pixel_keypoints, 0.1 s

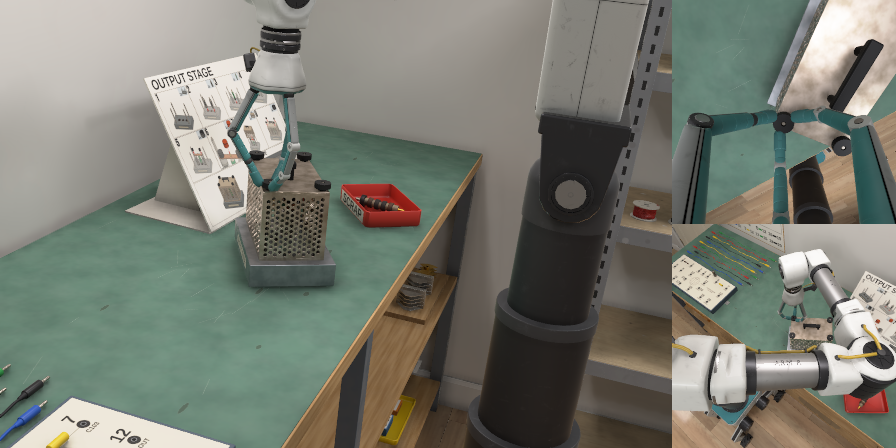R -102 -66 1230, -10 93 36, 99 5 14, 19, tips 0 -16 197, 13 8 197, -16 3 198. Base. Camera 560, 9 -93 -36

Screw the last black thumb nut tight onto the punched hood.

R441321500429432506442437493t500520492i472490487m530488486
